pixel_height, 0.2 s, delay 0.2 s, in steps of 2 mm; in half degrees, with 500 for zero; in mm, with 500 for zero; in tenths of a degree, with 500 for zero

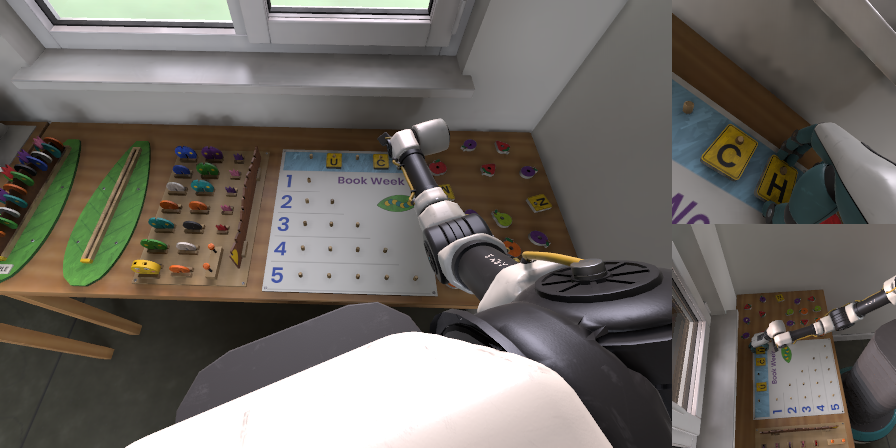R 204 716 621, 1 100 0, 2 0 100, 50, tips 15 13 124, 24 78 125, 7 78 125, -10 43 56, -22 42 51. Base. Camera 1497, 0 87 49, 100 0 0

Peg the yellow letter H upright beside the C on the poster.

R403159390500500500512t500495500i500508500m500507500r500499504l500498503 B500500500
